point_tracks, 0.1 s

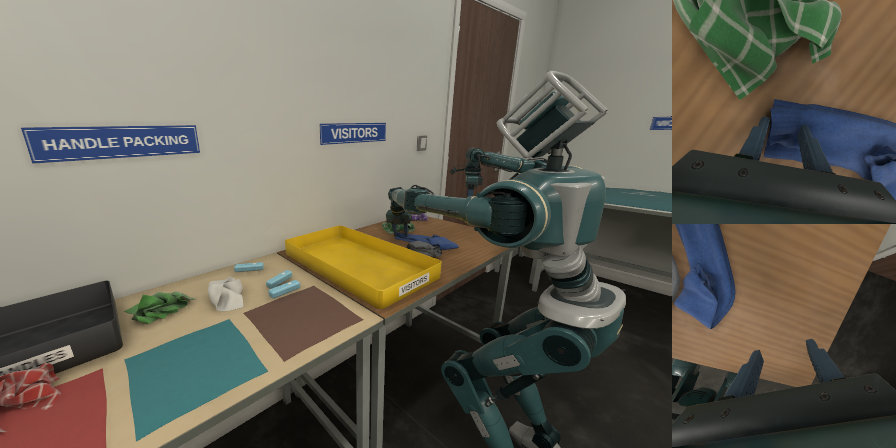R 620 -108 1408, 2 95 30, 37 -29 88, 61. L 311 49 1453, 19 87 46, 89 5 -46, 41. Base. Camera 1287, -2 -95 -30
0: (471.3, 173.9, 1.371)
1: (468.4, 201.7, 1.372)
2: (468.0, 197.9, 1.443)
10: (397.4, 211.0, 1.398)
11: (406.2, 233.5, 1.439)
12: (393.6, 232.7, 1.467)
base: (0.000, 0.000, 0.000)

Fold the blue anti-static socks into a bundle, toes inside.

0: (471.2, 173.9, 1.372)
1: (468.3, 201.7, 1.373)
2: (467.9, 197.9, 1.444)
10: (398.9, 212.4, 1.396)
11: (405.7, 234.9, 1.441)
12: (396.3, 234.1, 1.462)
